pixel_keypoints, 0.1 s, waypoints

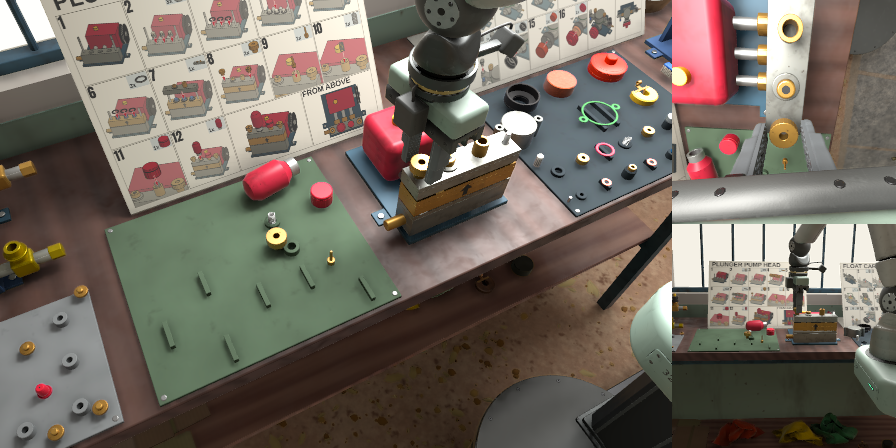R 106 -76 671, -2 59 80, 58 66 -48, 34. Camera 621, 1 -60 -80

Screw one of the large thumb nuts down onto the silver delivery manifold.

R601289499579389497591424501
